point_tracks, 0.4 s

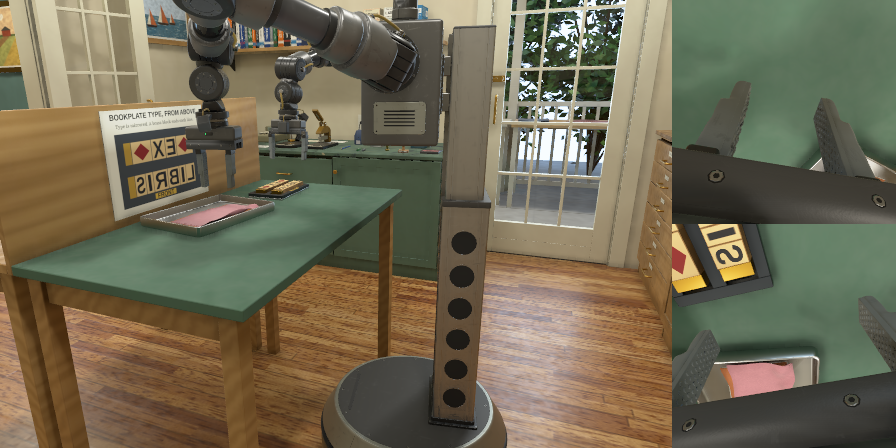R -164 -232 1628, -3 98 18, 93 9 -35, 109. L -261 -94 1054, 1 96 28, -98 -4 19, 51. Base. Camera 384, -1 -96 -28
0: (287.4, 119.0, 1.607)
1: (270.2, 154.2, 1.651)
2: (304.1, 155.8, 1.606)
10: (212.4, 125.4, 1.021)
11: (202.0, 180.2, 1.061)
12: (231.8, 181.1, 1.047)
base: (0.000, 0.000, 0.000)

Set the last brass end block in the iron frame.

0: (290.1, 110.2, 1.578)
1: (274.5, 146.1, 1.634)
2: (309.1, 147.3, 1.588)
10: (212.4, 125.3, 1.021)
11: (202.1, 180.1, 1.061)
12: (231.9, 181.0, 1.047)
